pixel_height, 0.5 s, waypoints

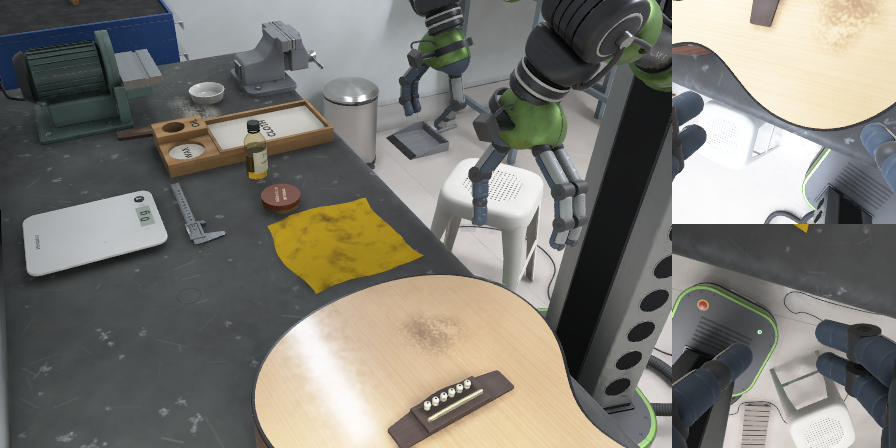R 158 487 973, -17 99 3, -72 -14 68, 40, tips 0 -29 146, 12 28 147, -12 28 147. L 209 419 563, 2 93 -38, -58 32 75, 99, tips 0 59 146, 12 -58 147, -12 -58 147. Base. Camera 650, 0 60 80, 100 0 0

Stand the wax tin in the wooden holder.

R426112164501499501499t500500500i500500500m500500500 L519221232500501500501t500500500i500500500m500500500 B515511423
